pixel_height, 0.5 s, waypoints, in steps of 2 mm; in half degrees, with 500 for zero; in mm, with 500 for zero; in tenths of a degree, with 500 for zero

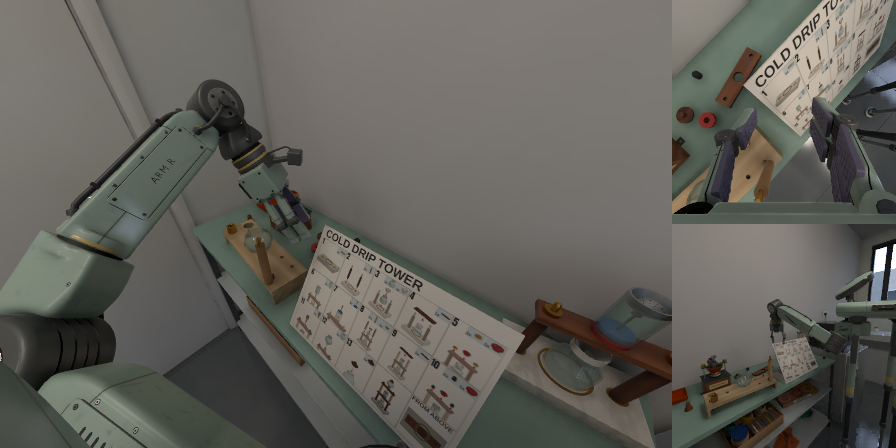R -75 274 390, 47 88 -1, -2 0 -100, 60. Base. Camera 1347, 0 58 82, 100 0 0

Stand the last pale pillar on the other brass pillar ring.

R253224522500487497500 B500500500
